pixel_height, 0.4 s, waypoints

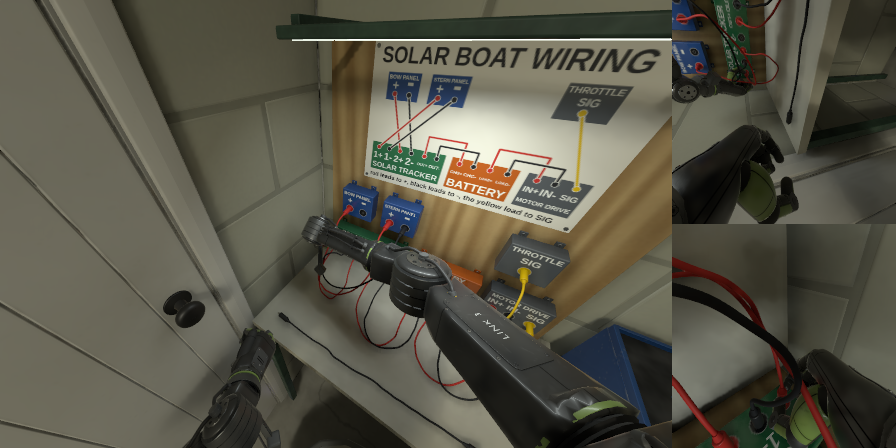R 10 555 574, 70 53 49, -72 55 43, 4, tips 21 32 107, 18 57 110, 7 45 63, -11 43 56, -22 42 51. L -218 585 233, -66 63 41, -54 -1 -84, 11, tips 17 -29 107, 17 -65 108, 6 -43 74, -10 -40 66, -21 -39 60. Base. Head -2 39. Camera 643, 0 63 78, 100 0 0

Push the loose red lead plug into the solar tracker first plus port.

R335240098500500500510t497495500i499509498m500498508r501497505l500498505 L246348058500500500499t500500500i501500500m500501500r500501500l500500500 E500500
